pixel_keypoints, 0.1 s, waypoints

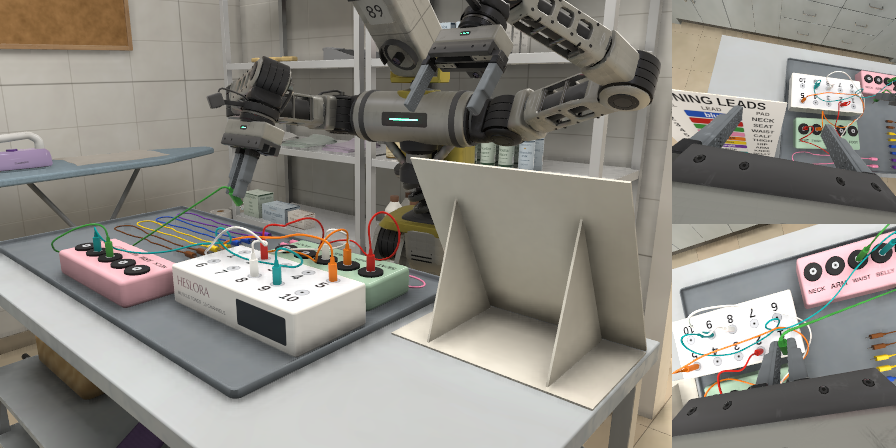R -175 -60 1013, -28 96 -4, -70 -18 69, 11. L 156 -177 845, -46 87 -17, -64 -19 75, 110. Base. Camera 388, -2 -97 -26

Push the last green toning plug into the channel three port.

R429354496412450488404449479 L639220500573317500642321499 B500500500
